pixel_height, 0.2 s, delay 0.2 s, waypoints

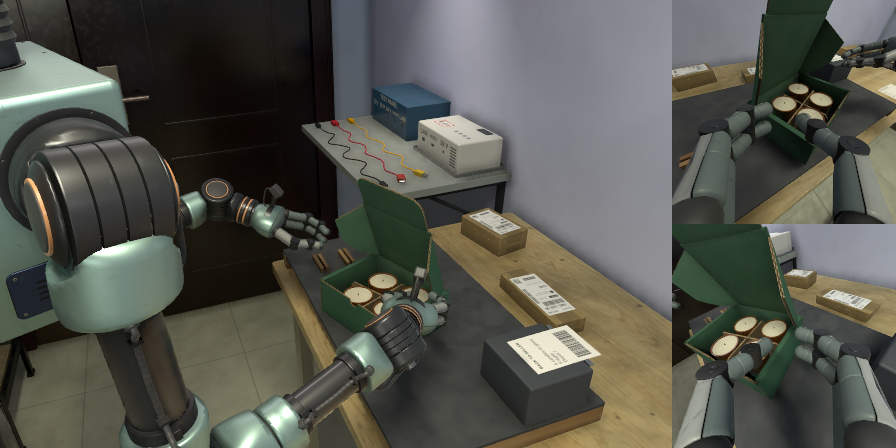R 131 587 807, 29 37 88, 93 11 -35, 24, tips 0 -21 145, 12 20 146, -12 20 146. L -54 579 1021, 92 33 -21, -22 0 -98, 26, tips 0 22 146, 12 -21 147, -12 -22 147. Base. Camera 772, -1 47 88, 100 3 0

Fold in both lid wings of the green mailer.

R426283214503489486502t500498500i500501500m500501500 L324223217500480498501t500500500i500500500m500500500 B500500500
